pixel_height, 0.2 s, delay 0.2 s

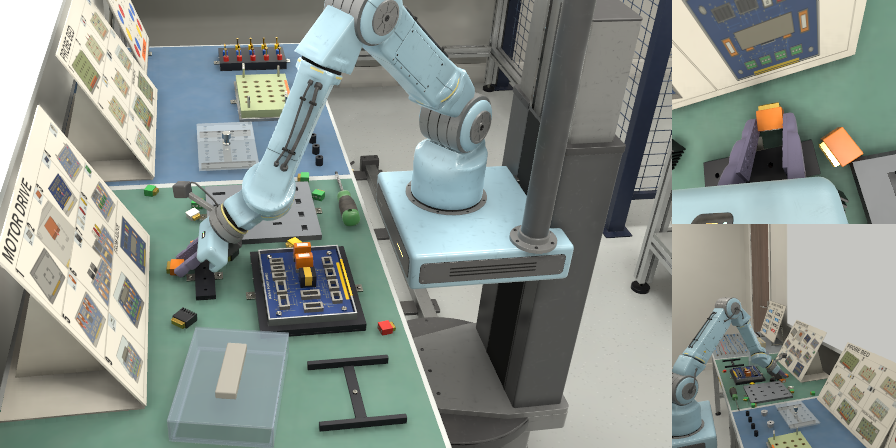R -227 837 1173, -74 67 -7, -9 0 100, 27. Base. Camera 852, 2 54 84, 100 -4 0

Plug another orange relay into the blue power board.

R183252027500500500473 B500500500
